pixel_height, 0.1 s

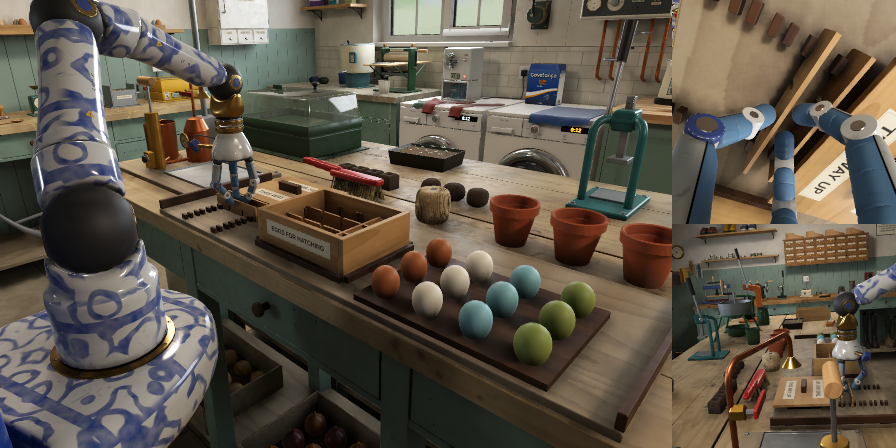R -230 335 1033, 1 100 0, 71 -1 70, 18, tips 0 -17 146, 15 8 146, -15 9 146. Base. Camera 386, -1 36 93, 100 2 0

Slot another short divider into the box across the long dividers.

R236199045500500500501t500501500i500500500m501500500 B500500500
